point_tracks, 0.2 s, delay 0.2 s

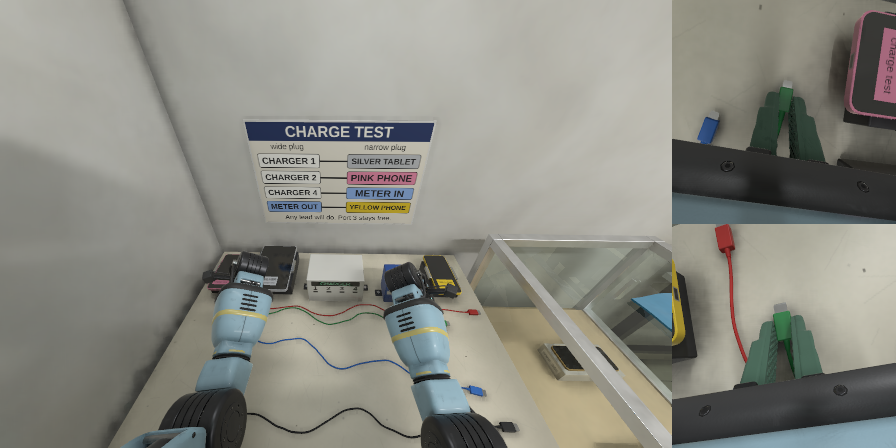R 294 274 658, 62 66 42, -7 58 -81, 15. L -322 249 696, -52 67 53, 7 -58 81, 11. Base. Camera 631, 0 -81 -59
0: (418.9, 297.4, 0.608)
1: (436.9, 314.2, 0.672)
2: (440.4, 325.4, 0.644)
10: (239.9, 284.6, 0.632)
11: (230.0, 301.5, 0.708)
12: (225.4, 310.5, 0.683)
base: (0.000, 0.000, 0.000)

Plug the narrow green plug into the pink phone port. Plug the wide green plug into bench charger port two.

0: (410.7, 291.9, 0.579)
1: (429.0, 307.8, 0.648)
2: (432.2, 314.2, 0.632)
10: (234.2, 282.3, 0.597)
11: (226.0, 298.9, 0.677)
12: (221.8, 304.7, 0.661)
